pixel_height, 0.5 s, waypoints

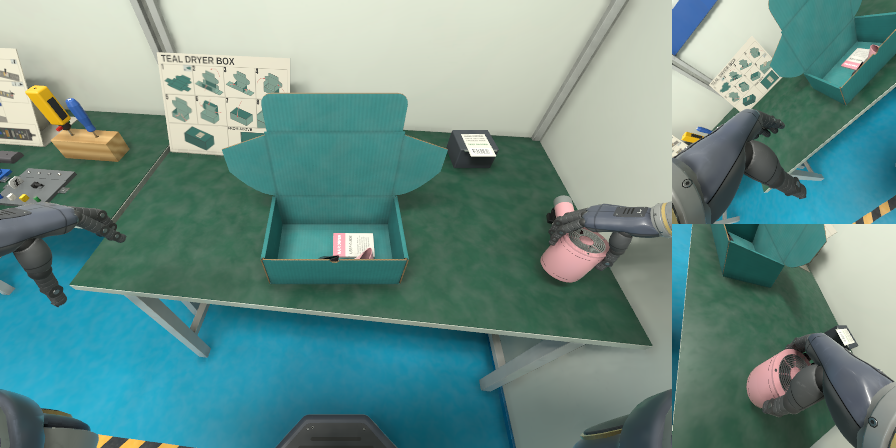R 504 513 351, 0 100 -1, -71 0 71, 75, tips 17 1 125, 21 90 126, 4 93 126, -13 89 122, -27 87 110. L -363 371 231, 0 100 1, -26 0 -97, 95, tips 15 8 124, 21 -102 126, 4 -102 126, -13 -101 121, -28 -101 104. Base. Head 0 50. Camera 634, 0 77 64, 100 0 0

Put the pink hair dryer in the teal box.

R579246132501500500485t495531499i499478499m501486498r501492500l500503499 L087263262500500500499t500500500i500500500m500500500r500500500l500500500 B500500500 E499500
